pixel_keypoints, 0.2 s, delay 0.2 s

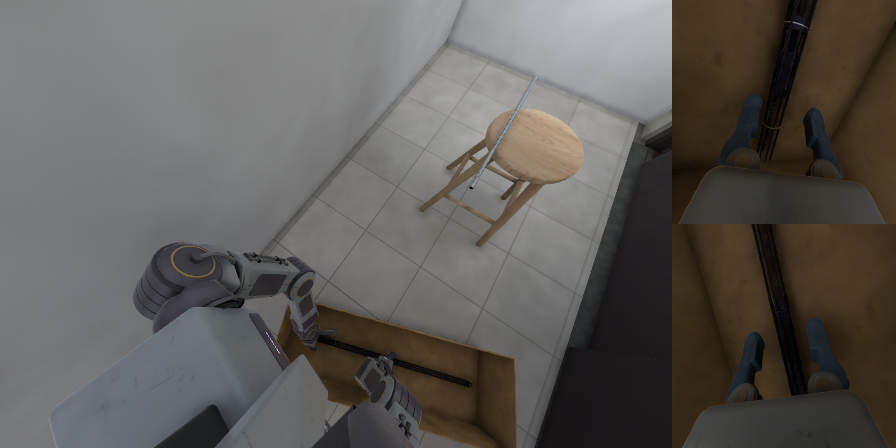R 209 528 850, 53 23 82, -25 96 -11, 48. L -81 451 879, 13 62 78, -25 78 -57, 48. Base. Camera 1026, 0 -36 -93

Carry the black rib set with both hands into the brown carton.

R546729402560697414557728413 L470661407 B500500500
